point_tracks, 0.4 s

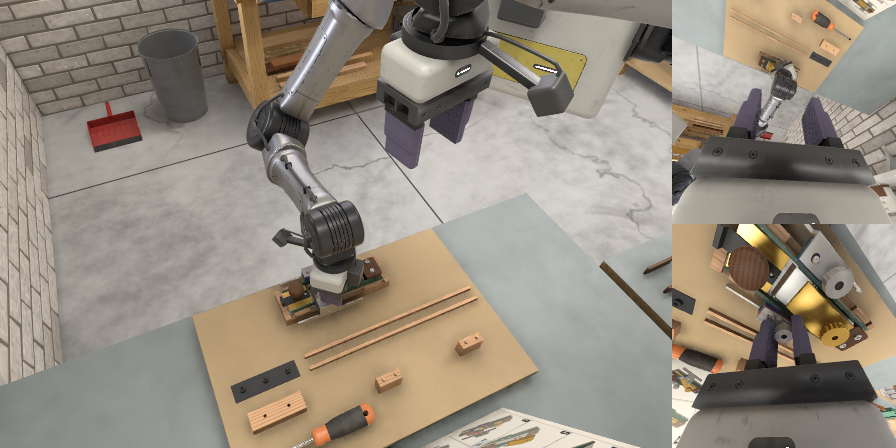R -4 120 849, 0 65 76, 30 -73 62, 21. L 89 -88 476, 0 65 76, -79 47 -40, 52. Base. Camera 808, 0 -65 -76
0: (332.8, 249.3, 0.757)
1: (329.4, 299.5, 0.836)
2: (336.2, 280.9, 0.861)
10: (445.5, 18.1, 0.385)
11: (397.7, 149.9, 0.462)
12: (449.1, 121.6, 0.490)
base: (0.000, 0.000, 0.000)

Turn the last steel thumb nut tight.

0: (333.2, 249.2, 0.757)
1: (326.7, 302.4, 0.832)
2: (339.4, 278.0, 0.865)
10: (445.2, 18.1, 0.385)
11: (397.4, 149.9, 0.462)
12: (448.9, 121.6, 0.490)
